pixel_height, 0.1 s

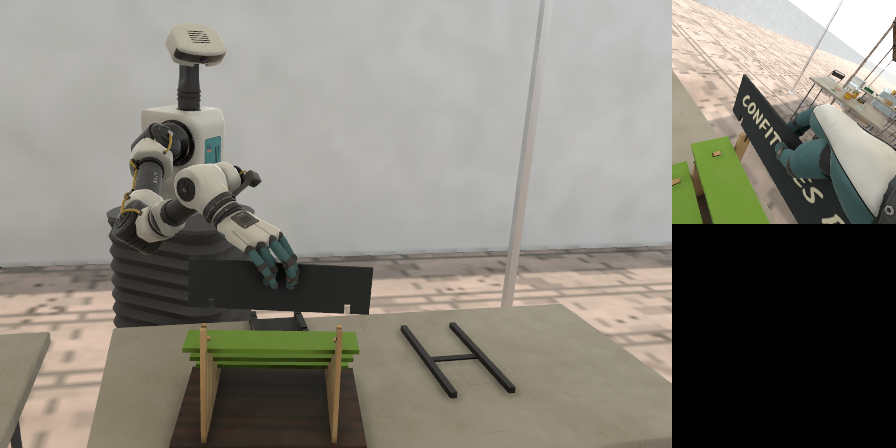R -80 414 1055, 38 92 -4, 66 -30 -68, 9, tips 21 56 118, 22 75 126, 4 85 125, -11 46 110, -28 87 109. Base. Camera 746, 1 28 96, 100 -5 0

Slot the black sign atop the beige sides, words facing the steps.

R274284326499499497491t497532472i500478495m500500500r502489490l500500500 B500500500
